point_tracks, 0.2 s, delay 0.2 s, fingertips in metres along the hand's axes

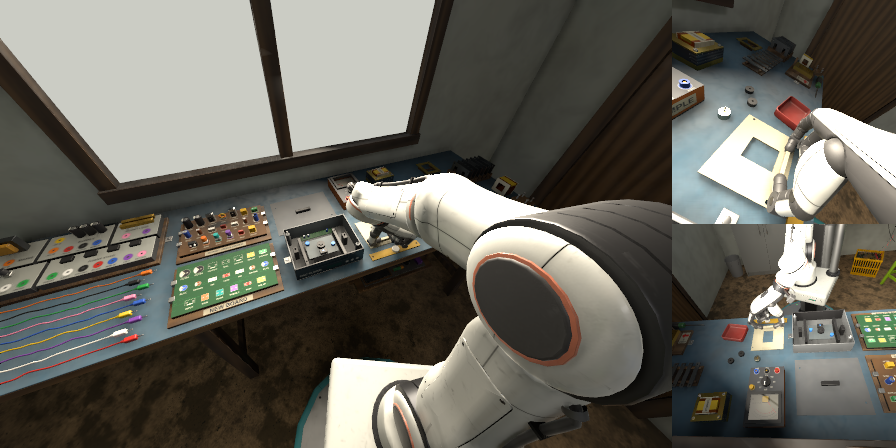R 175 57 785, -6 62 79, 93 -25 27, 26, tips 24 34 155, 24 98 156, 9 64 89, -15 61 80, -31 60 73. Base. Head 4 45. Camera 606, 0 -70 -71
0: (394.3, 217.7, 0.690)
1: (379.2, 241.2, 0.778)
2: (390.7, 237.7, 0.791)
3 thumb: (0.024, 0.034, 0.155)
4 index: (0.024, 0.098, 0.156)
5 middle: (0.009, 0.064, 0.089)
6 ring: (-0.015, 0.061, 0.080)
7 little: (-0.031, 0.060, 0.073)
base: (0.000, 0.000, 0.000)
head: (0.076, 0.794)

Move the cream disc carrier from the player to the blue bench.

0: (393.9, 219.1, 0.694)
1: (380.9, 241.7, 0.785)
2: (388.5, 239.3, 0.793)
3 thumb: (0.026, 0.052, 0.149)
4 index: (0.027, 0.081, 0.149)
6 ring: (-0.014, 0.061, 0.079)
head: (0.077, 0.794)
